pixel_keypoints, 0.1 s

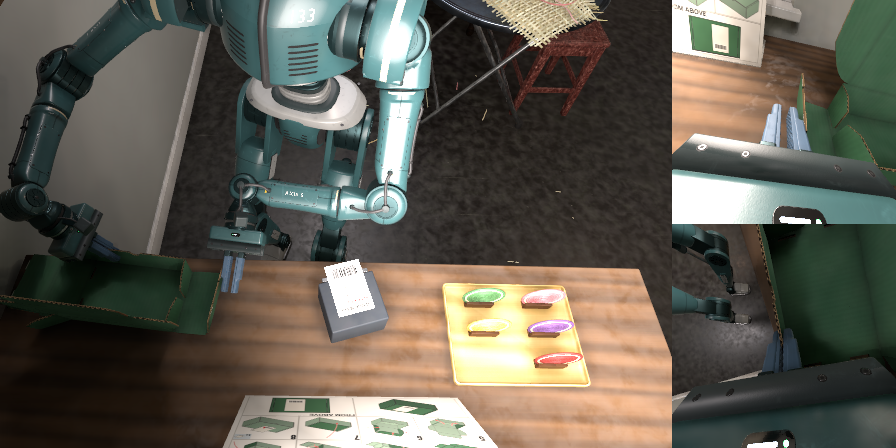R -483 66 973, 42 51 75, -11 85 -51, 2. L -220 130 929, -13 98 -15, -99 -12 2, 10. Base. Camera 939, 5 -51 -86

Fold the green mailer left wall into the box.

R234504505283540505280550508 L392498461375583477394586476 B500500500
